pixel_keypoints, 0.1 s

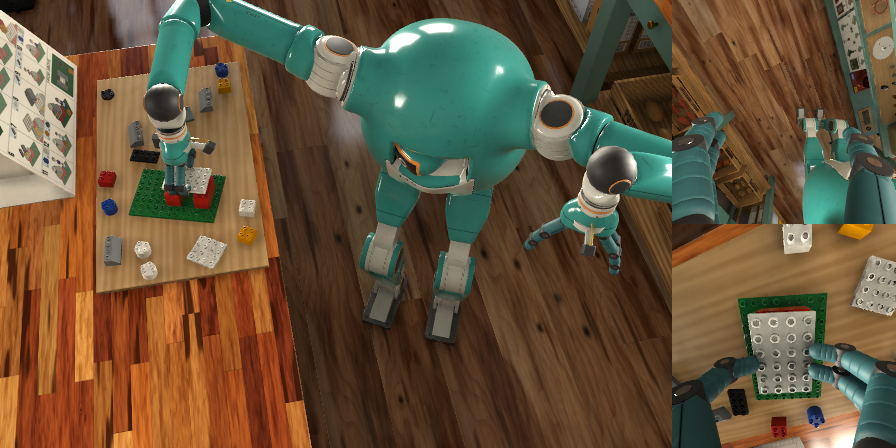R -323 -100 1614, 2 56 83, -13 83 -55, 48, tips 0 -33 131, 12 32 132, -12 32 132. L 418 51 1317, 1 57 82, -96 -23 17, 126, tips 0 75 145, 12 -74 147, -12 -74 147. Base. Camera 2158, -1 -56 -83

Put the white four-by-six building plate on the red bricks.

R340377501354414500347448502t500502499i500499500m500498500 L752483500 B500500500
